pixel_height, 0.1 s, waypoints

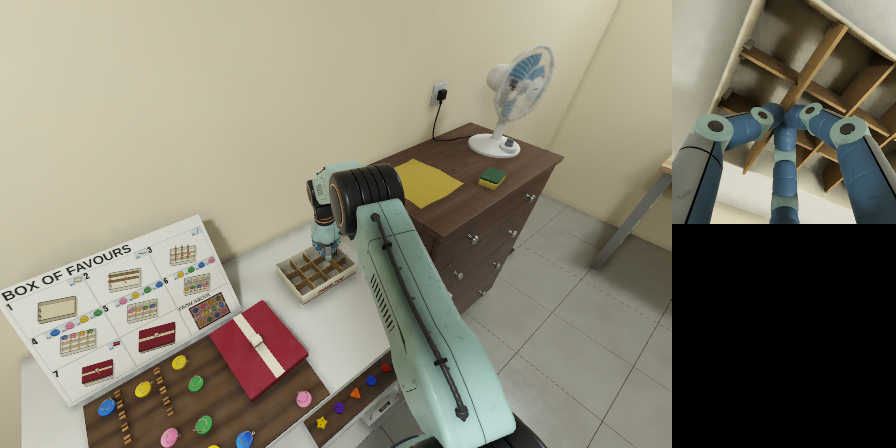R -26 725 691, 4 100 2, -79 4 -61, 0, tips 0 -9 147, 5 4 146, -6 4 146. Base. Camera 779, 0 65 76, 100 0 0

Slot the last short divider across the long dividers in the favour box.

R327255048498500499507t500516491i481488486m517489487 B500500500
